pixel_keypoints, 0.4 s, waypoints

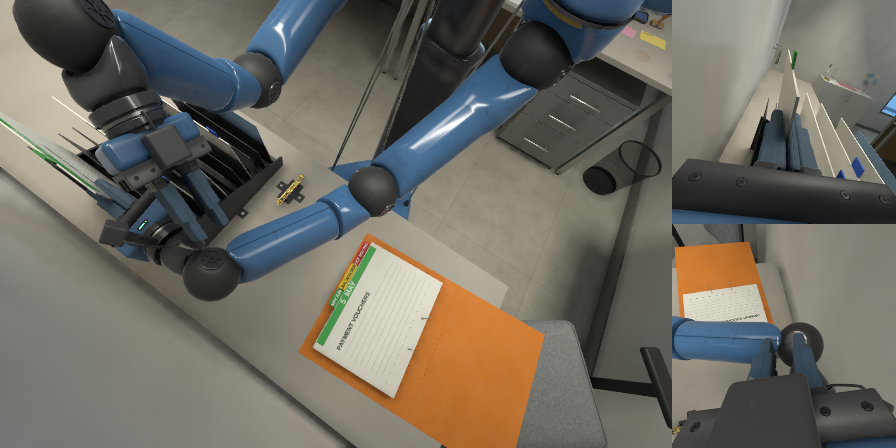R -161 0 373, 39 83 41, -58 57 -59, 22. L -357 -49 462, -82 -54 18, 57 -80 20, 6. Base. Camera 760, 11 -37 -92

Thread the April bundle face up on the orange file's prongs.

R308363501384486501356514501 L397594463340516461331533463 B500500500
